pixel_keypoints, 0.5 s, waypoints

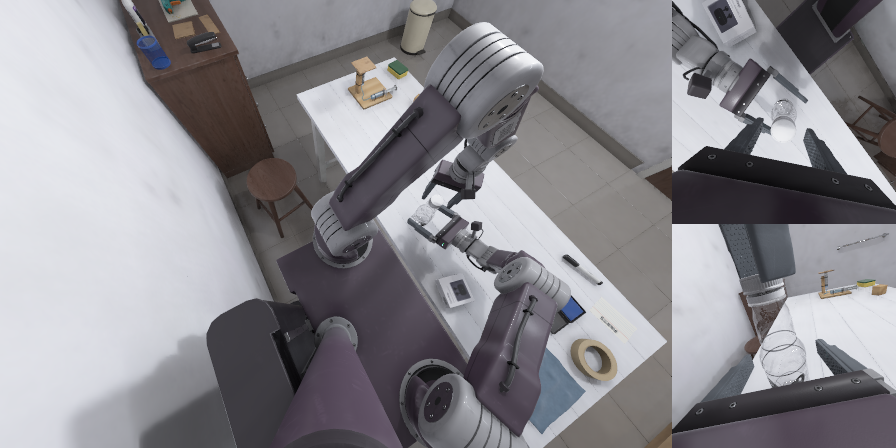R 313 -42 818, -63 -58 51, 75 -61 23, 106. L 320 -78 704, 0 36 93, -91 -38 15, 70. Camera 826, 0 -36 -93

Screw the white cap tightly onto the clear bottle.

R643538415597522420620487423 L633407387
